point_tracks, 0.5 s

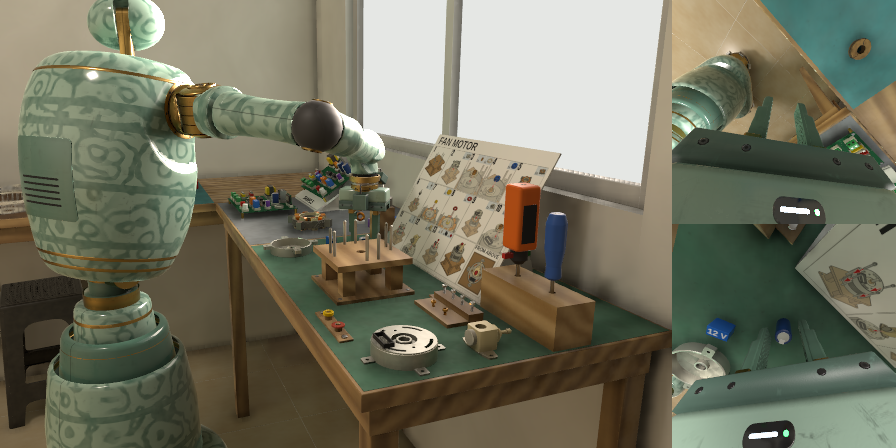R 66 35 1340, 1 97 23, 95 7 -30, 40. L -529 -135 1791, 1 97 24, 64 -19 74, 32. Base. Camera 389, -1 -97 -24
0: (363.6, 187.4, 1.312)
1: (351.1, 236.9, 1.349)
2: (375.6, 238.8, 1.331)
10: (163.3, 141.4, 1.762)
11: (173.3, 178.8, 1.810)
12: (159.0, 180.9, 1.772)
base: (0.000, 0.000, 0.000)

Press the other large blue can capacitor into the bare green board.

0: (363.0, 190.1, 1.313)
1: (359.0, 240.1, 1.344)
2: (367.2, 240.7, 1.338)
10: (163.1, 141.4, 1.762)
11: (173.1, 178.8, 1.810)
12: (158.9, 181.0, 1.772)
